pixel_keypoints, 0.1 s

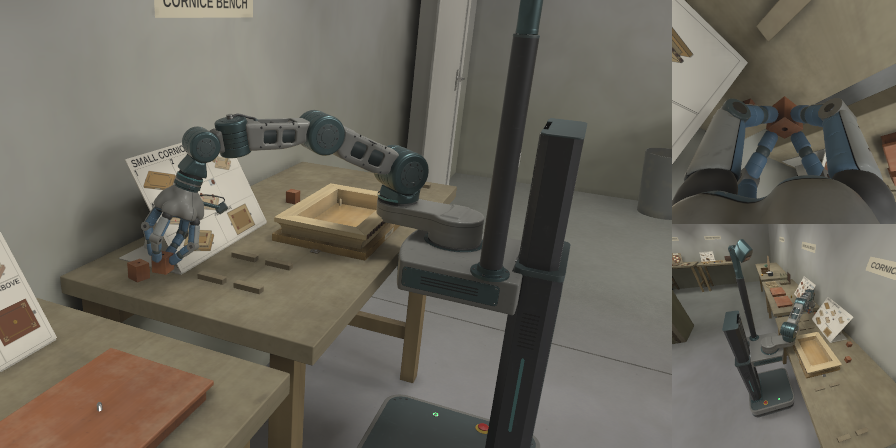R -388 66 1374, -35 92 15, -23 8 -97, 33, tips 0 -24 157, 25 0 157, 0 27 157, -26 0 158. Base. Camera 642, 5 -94 -34

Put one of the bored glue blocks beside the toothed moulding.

R360441507348513500342516511t500506498i489501495m501487495r512501494 B500500500
